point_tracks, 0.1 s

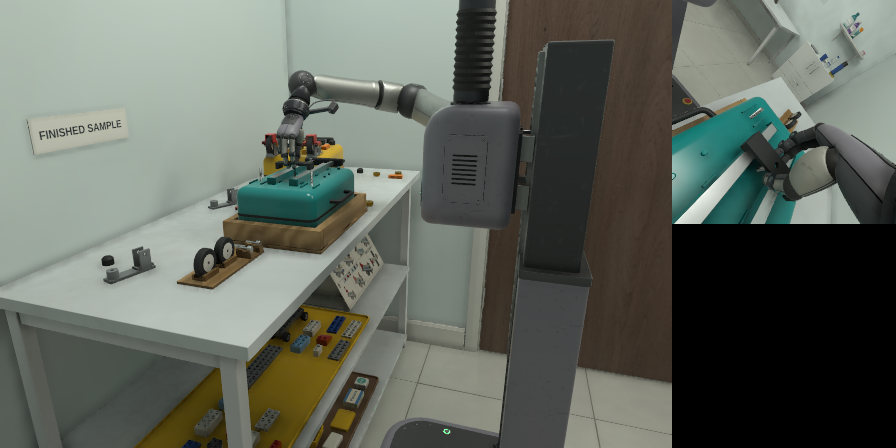R -103 -148 1186, 0 95 32, -32 30 -90, 19, tips 12 22 105, 20 54 105, 6 53 106, -8 36 46. Base. Camera 1153, -1 -95 -31
0: (290.9, 110.9, 1.147)
1: (295.5, 160.0, 1.203)
2: (289.1, 163.1, 1.168)
3: (0.012, 0.022, 0.105)
4: (0.020, 0.054, 0.105)
5: (0.006, 0.053, 0.106)
6: (-0.008, 0.036, 0.046)
base: (0.000, 0.000, 0.000)

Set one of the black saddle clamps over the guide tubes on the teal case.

0: (291.5, 111.0, 1.146)
1: (294.6, 160.7, 1.197)
2: (290.5, 162.7, 1.175)
3: (0.014, 0.040, 0.099)
4: (0.019, 0.046, 0.103)
5: (0.005, 0.043, 0.102)
